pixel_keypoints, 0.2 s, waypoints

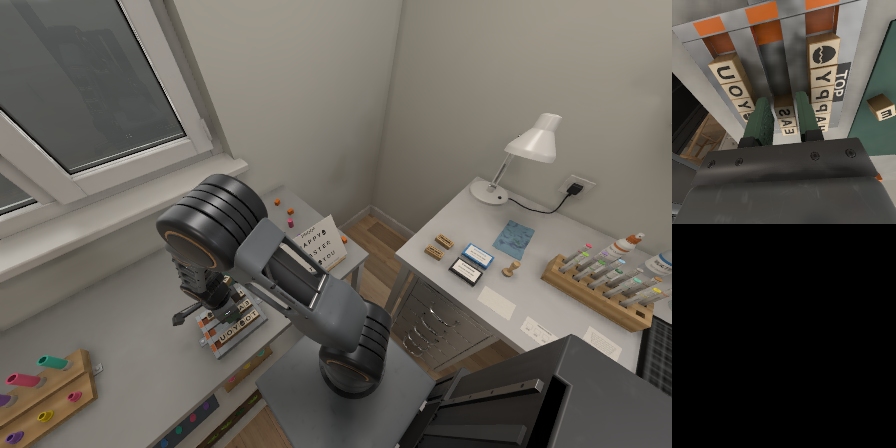R -319 266 693, 0 67 75, -68 -54 49, 30. Base. Camera 742, 0 -66 -75

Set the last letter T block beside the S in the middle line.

R374594496394630496386613496 B500500500
